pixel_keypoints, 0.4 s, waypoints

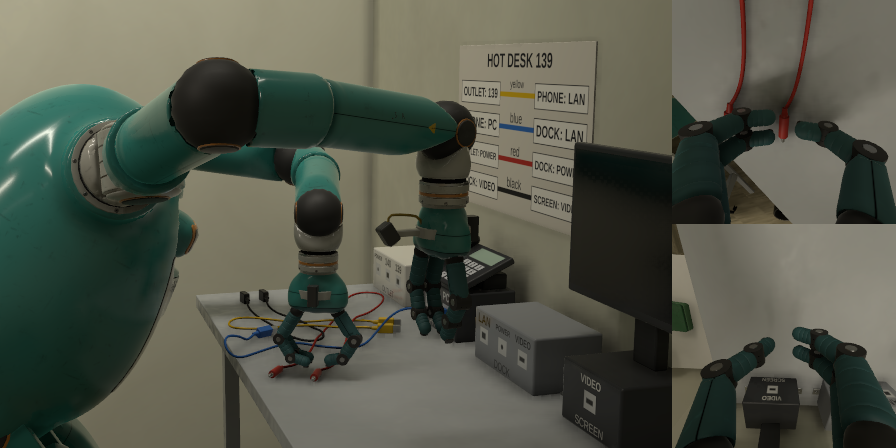R 126 122 1183, -1 99 16, -38 -15 91, 19, tips 0 -19 146, 12 17 146, -12 17 146. L -28 215 1473, -1 99 15, 98 4 -20, 18, tips 0 19 128, 12 -16 129, -12 -16 129. Base. Camera 471, 0 -99 -17

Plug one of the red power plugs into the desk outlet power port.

R605504500611656498594643502t500500500i500500500m500500500 L481614502494731502467727502t500501501i500498501m500498501 B500500500
